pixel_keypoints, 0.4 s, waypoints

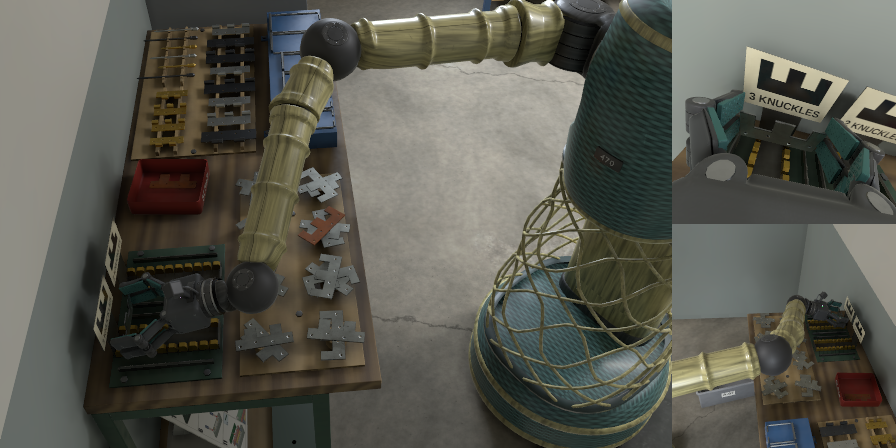R -357 163 1160, -95 26 16, -9 -74 67, 99. Camera 1038, -1 -67 -74

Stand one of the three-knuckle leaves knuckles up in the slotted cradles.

R351629510283696513291614507
